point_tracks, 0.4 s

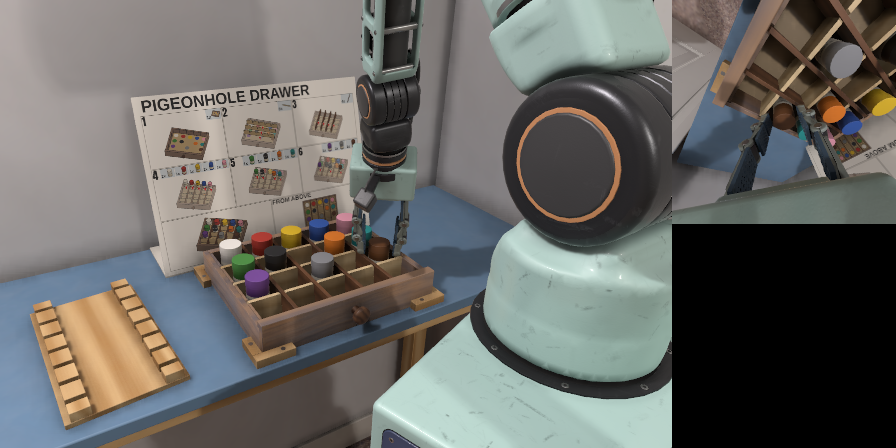R 73 29 885, 2 70 72, -99 -7 10, 46. Camera 489, 2 -90 -44
0: (381.4, 187.3, 0.799)
1: (398.1, 241.9, 0.882)
2: (358.8, 239.1, 0.888)

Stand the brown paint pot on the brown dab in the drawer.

0: (381.9, 178.6, 0.793)
1: (410.9, 235.3, 0.873)
2: (347.3, 230.8, 0.884)
